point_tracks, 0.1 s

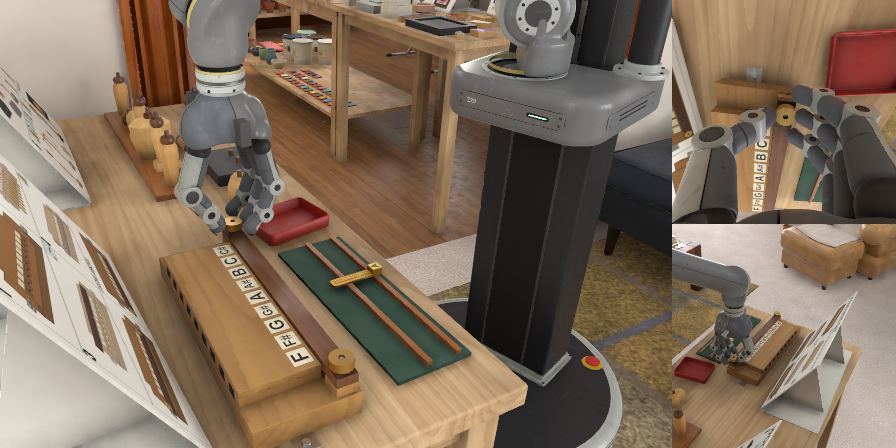R -146 -13 848, -2 88 47, 84 -25 49, 22, tips 0 -21 176, 30 16 177, 0 24 178, -30 15 177. Camera 476, 1 -88 -48
0: (223.6, 130.7, 0.791)
1: (215.6, 216.9, 0.838)
2: (243.3, 209.7, 0.858)
3: (0.000, -0.021, 0.176)
4: (0.030, 0.016, 0.177)
5: (0.000, 0.024, 0.178)
6: (-0.030, 0.015, 0.177)

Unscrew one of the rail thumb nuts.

0: (224.4, 131.3, 0.792)
1: (214.7, 216.6, 0.841)
2: (246.0, 210.7, 0.858)
3: (0.000, -0.023, 0.176)
4: (0.030, 0.017, 0.176)
5: (0.000, 0.026, 0.178)
6: (-0.030, 0.017, 0.177)
